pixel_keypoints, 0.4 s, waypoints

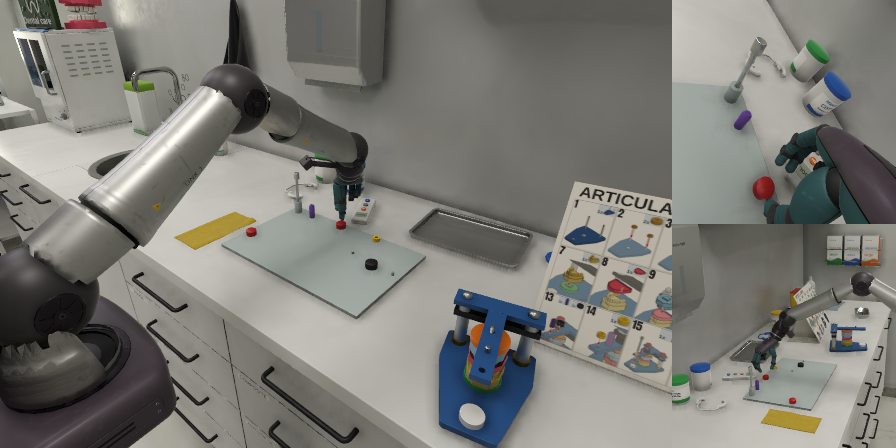R 15 -36 1088, 0 88 48, -4 -48 88, 40, tips 15 19 124, 24 74 125, 6 74 125, -10 40 66, -22 39 59. Base. Camera 549, -1 -88 -48

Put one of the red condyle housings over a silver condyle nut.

R504435517505501525504491507t500511500i500489500m500489500r500500500l500500500 B500500500
